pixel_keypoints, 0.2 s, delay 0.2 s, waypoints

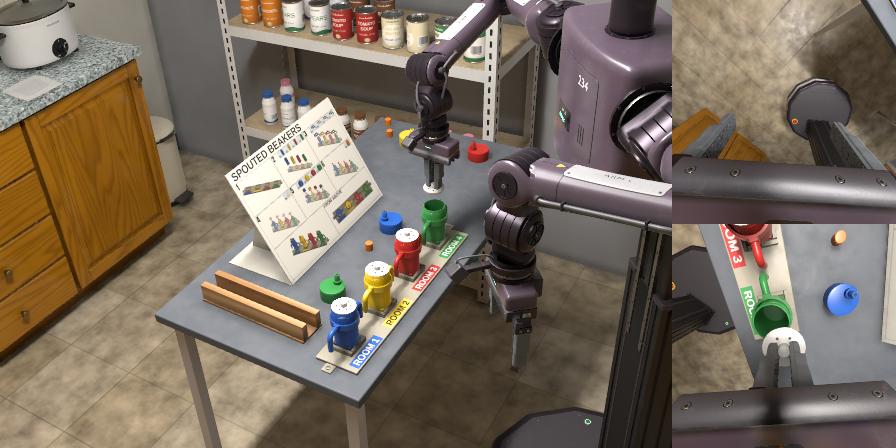R 232 -99 1878, 8 81 58, -77 -32 55, 12. L 271 170 1254, 8 81 58, -12 -57 81, 110. Base. Camera 1183, -8 -81 -58

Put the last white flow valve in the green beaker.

R596381488601450489592445487 L673571500658619500682703500 B500500500
